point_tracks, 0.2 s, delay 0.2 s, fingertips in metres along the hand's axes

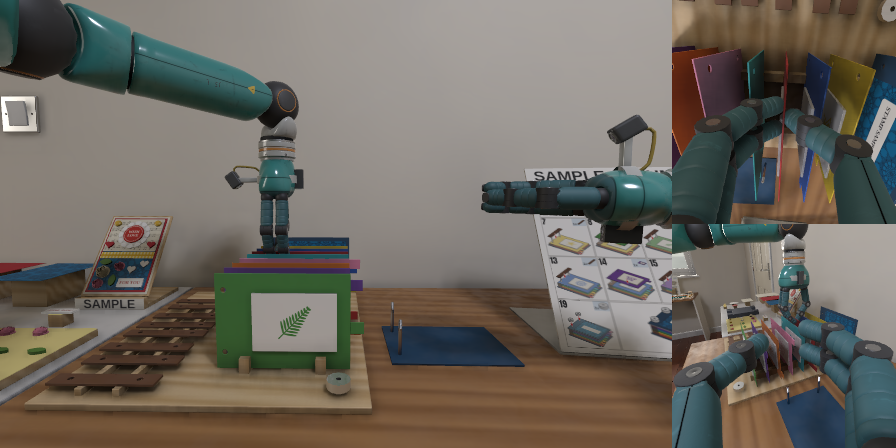R 189 -31 386, -92 -4 39, 40 -8 92, 26, tips 0 -22 146, 12 20 147, -12 21 147. L -94 44 546, 1 100 8, 2 -8 100, 0, tips 0 8 146, 12 -8 147, -12 -8 147. Base. Head 36 4. Camera 213, 0 -100 -8
0: (626.7, 197.6, 0.339)
1: (497.9, 196.6, 0.365)
2: (495.8, 196.5, 0.407)
3 thumb: (0.000, -0.022, 0.146)
4 index: (0.012, 0.020, 0.147)
5 middle: (-0.012, 0.021, 0.147)
10: (276.8, 176.4, 0.537)
11: (279.5, 248.5, 0.556)
12: (277.2, 250.4, 0.536)
13 thumb: (0.000, 0.008, 0.146)
14 index: (0.012, -0.008, 0.147)
15 middle: (-0.012, -0.008, 0.147)
base: (0.000, 0.000, 0.000)
head: (0.620, 0.077)

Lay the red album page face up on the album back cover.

0: (626.5, 197.7, 0.339)
1: (497.8, 196.7, 0.365)
2: (495.7, 196.5, 0.407)
3 thumb: (0.000, -0.023, 0.146)
4 index: (0.012, 0.021, 0.147)
10: (276.7, 174.5, 0.537)
11: (279.5, 246.7, 0.556)
12: (277.2, 248.6, 0.536)
13 thumb: (0.000, -0.005, 0.139)
14 index: (0.012, 0.001, 0.142)
15 middle: (-0.012, 0.001, 0.142)
